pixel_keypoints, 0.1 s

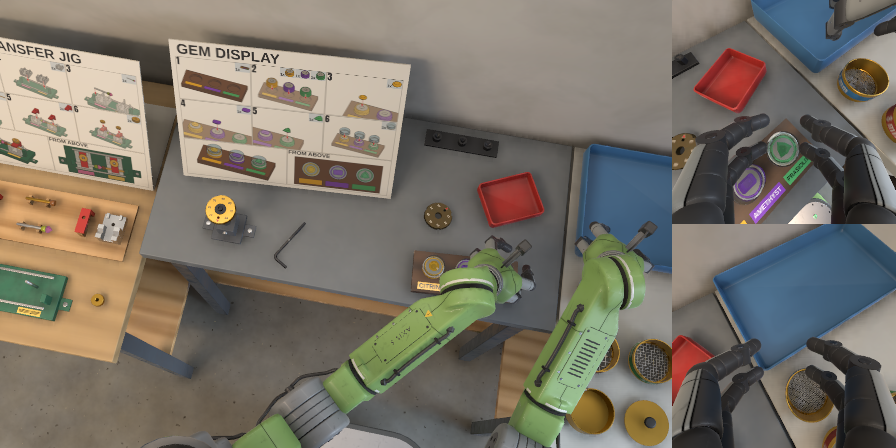R 502 46 1240, 38 -16 91, 75 63 -20, 50, tips 18 -33 147, 18 33 147, -18 33 147, -18 -33 147. L 319 76 1266, 48 -12 87, 62 74 -23, 33, tips 18 25 146, 18 -24 146, -18 -27 146, -18 26 146. Base. Camera 1301, 0 -30 -95

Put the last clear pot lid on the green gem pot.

R774558500760519500790553501t500500500i500500500m500500500r500500500 L652581509679577509661548508t500500500i500500500m500504499r500497499
